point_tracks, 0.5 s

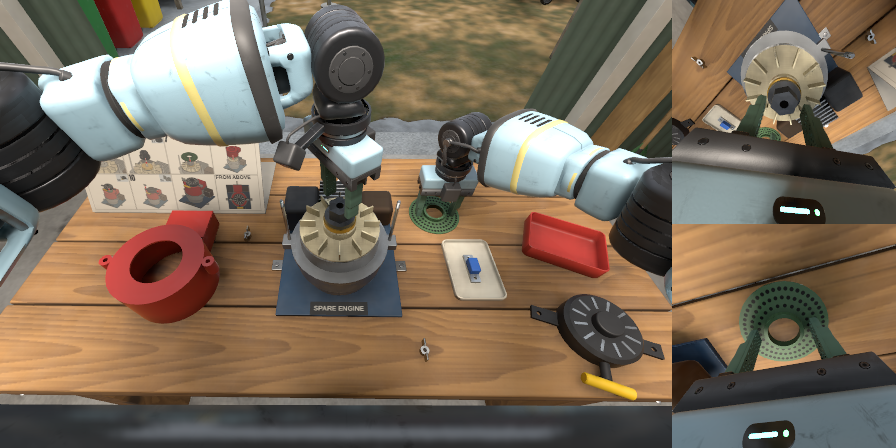R 238 -33 696, 1 62 78, 100 1 -1, 68. L 7 -40 453, 0 62 79, -56 -65 51, 48. Base. Head 0 52. Camera 543, 0 -62 -79
0: (449.3, 171.2, 0.602)
1: (415.8, 209.1, 0.697)
2: (452.7, 209.3, 0.695)
10: (340.1, 130.9, 0.359)
11: (327.3, 184.9, 0.470)
12: (352.3, 211.3, 0.435)
base: (0.000, 0.000, 0.000)
head: (0.002, 0.906)

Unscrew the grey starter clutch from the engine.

0: (449.3, 171.1, 0.602)
1: (415.8, 209.0, 0.697)
2: (452.7, 209.3, 0.695)
10: (339.9, 142.5, 0.372)
11: (332.8, 196.5, 0.478)
12: (346.0, 213.6, 0.455)
